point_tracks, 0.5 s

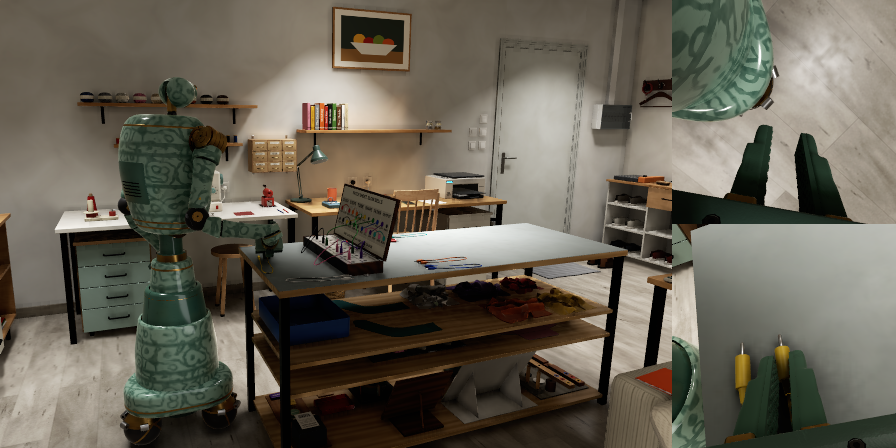R -297 136 2270, -20 48 86, 97 -4 25, 10. L -856 333 2589, -13 99 5, -79 -13 60, 20. Base. Camera 1404, 1 -98 -20
0: (268.4, 242.2, 2.167)
1: (262.4, 254.8, 2.267)
2: (269.4, 254.4, 2.274)
10: (162.9, 266.8, 2.583)
11: (157.8, 290.1, 2.601)
12: (162.6, 291.8, 2.577)
base: (0.000, 0.000, 0.000)

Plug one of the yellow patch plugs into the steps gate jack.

0: (276.9, 223.5, 2.171)
1: (269.5, 241.2, 2.256)
2: (274.1, 240.8, 2.263)
10: (163.0, 266.7, 2.583)
11: (157.9, 290.1, 2.601)
12: (162.7, 291.8, 2.577)
